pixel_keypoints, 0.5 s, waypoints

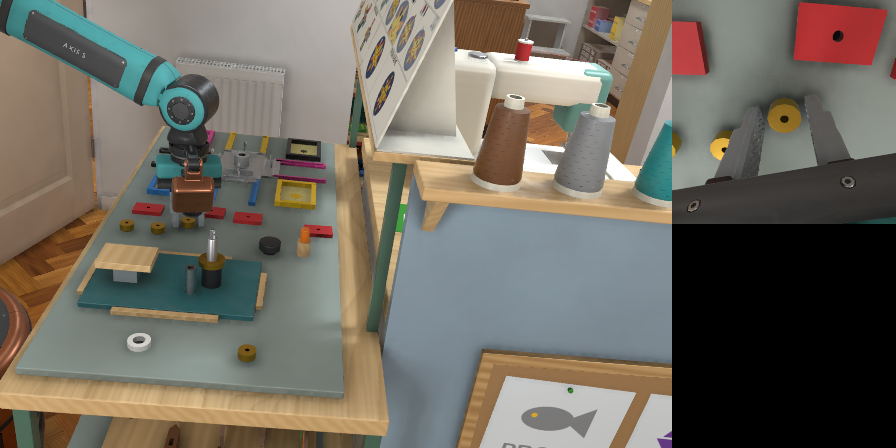R -274 -9 1235, -11 88 46, 96 -3 29, 35. Camera 620, 11 -88 -46

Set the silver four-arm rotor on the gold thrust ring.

R371342543352430541387431540
